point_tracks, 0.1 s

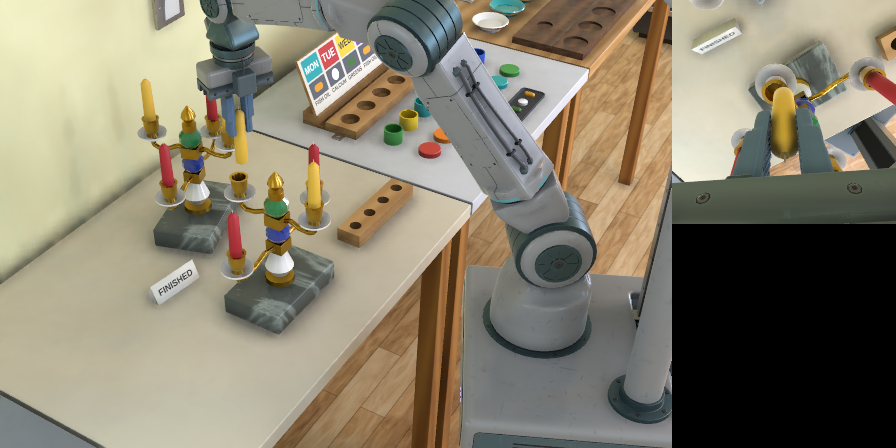R -157 -160 1602, 1 80 60, 86 -32 40, 18. Base. Camera 1153, -1 -80 -60
0: (232.6, 58.3, 1.529)
1: (227.4, 127.9, 1.594)
2: (248.5, 121.4, 1.609)
base: (0.000, 0.000, 0.000)

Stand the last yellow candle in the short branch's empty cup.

0: (228.5, 62.5, 1.522)
1: (224.6, 131.8, 1.588)
2: (243.1, 126.2, 1.602)
